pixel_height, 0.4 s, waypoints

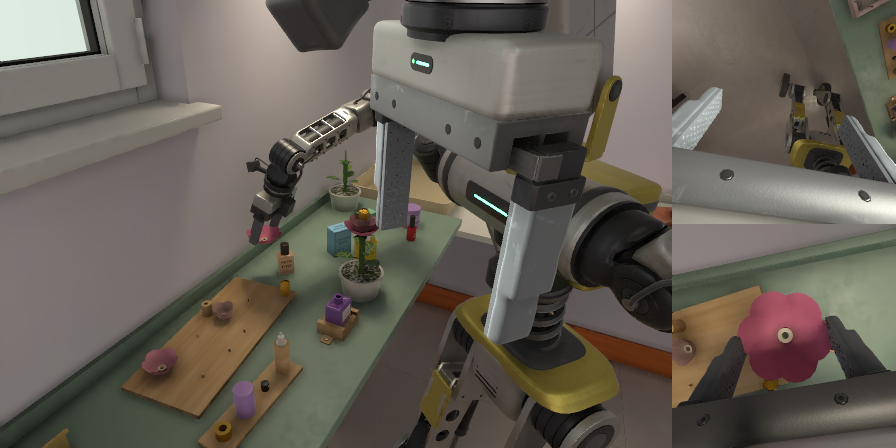R -164 516 944, -31 94 15, 43 0 90, 75. L 62 138 227, 0 100 0, -36 0 93, 110. Base. Camera 655, 0 46 89, 100 -1 0

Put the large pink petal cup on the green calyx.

R296195172500525499498 L439252517 B500500500
